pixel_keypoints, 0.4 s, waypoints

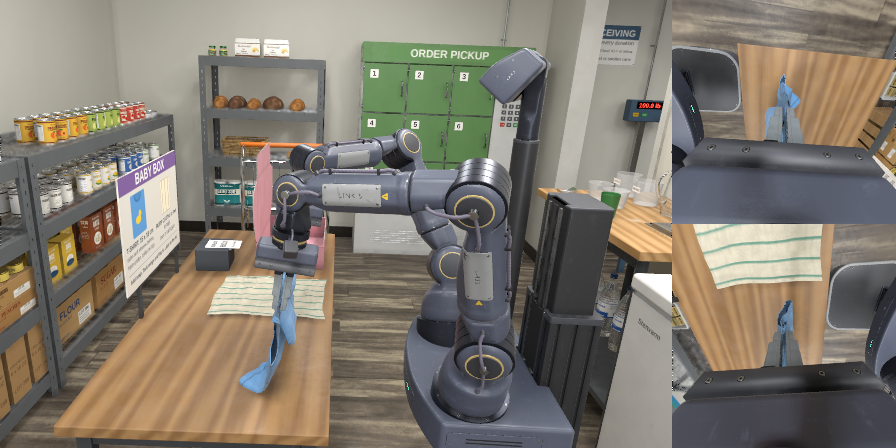R -104 61 1255, -17 94 30, 99 16 5, 5. L -107 150 967, -17 94 30, -99 -16 -5, 4. Base. Camera 666, 4 -95 -30

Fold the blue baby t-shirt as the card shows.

R479442489467512489479514489 L470499486455587486471590486 B500500500
